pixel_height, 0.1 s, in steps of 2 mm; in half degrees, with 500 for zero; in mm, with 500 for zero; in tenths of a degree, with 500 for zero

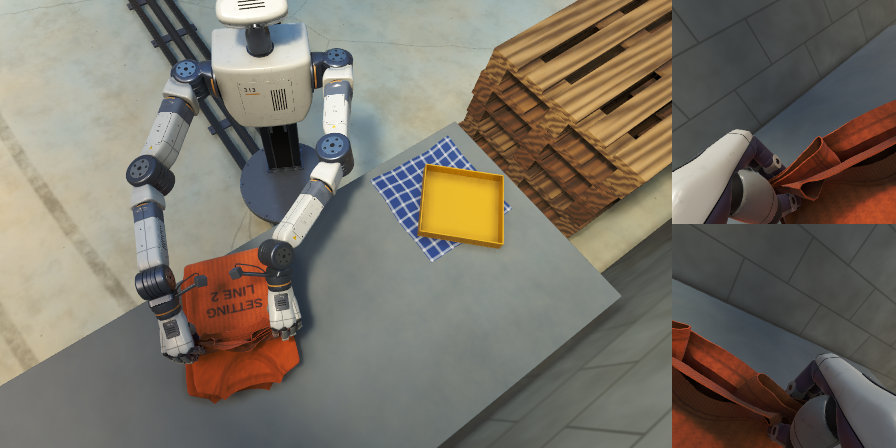R -331 1099 122, 22 94 -26, 23 -31 -92, 4, tips 15 28 124, 22 46 124, 3 48 126, -13 47 122, -28 49 109. L -133 1100 173, -6 94 -34, -24 31 92, 3, tips 16 -33 126, 22 -51 126, 3 -51 127, -13 -48 122, -28 -49 109. Base. Camera 2006, 2 91 40, 100 -2 0

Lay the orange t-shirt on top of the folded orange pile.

R200356451492500499496t503523493i498490495m501494496r500500500l500500500 L278336451493500498497t501473490i498514495m501508496r500500499 B500500500
